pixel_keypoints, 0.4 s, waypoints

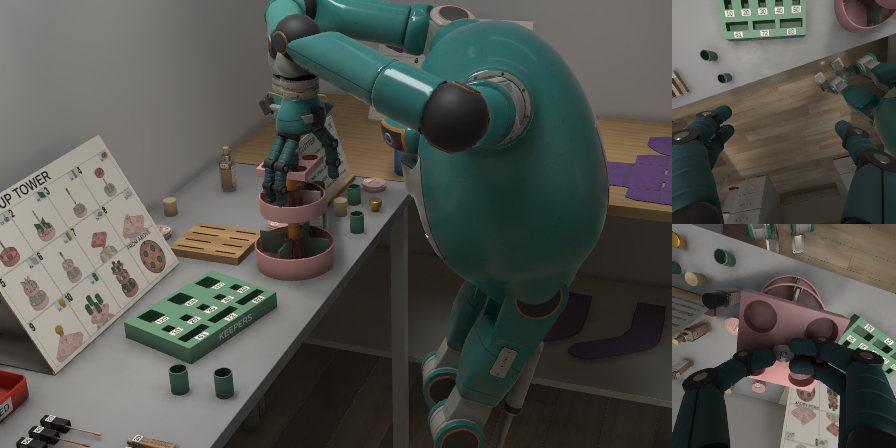R -89 -121 1901, -1 87 48, -3 48 -87, 12, tips 0 -17 129, 12 13 130, -12 12 131. L -49 -66 1580, 4 91 42, 67 -33 67, 114, tips 0 67 145, 12 -65 147, -12 -65 146. Base. Camera 914, -4 -90 -42

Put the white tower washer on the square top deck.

R452318500453401499452409502t500500500i500500500m500500500 L465330500491421495444453505t500487500i500513500m500513500 B500500500
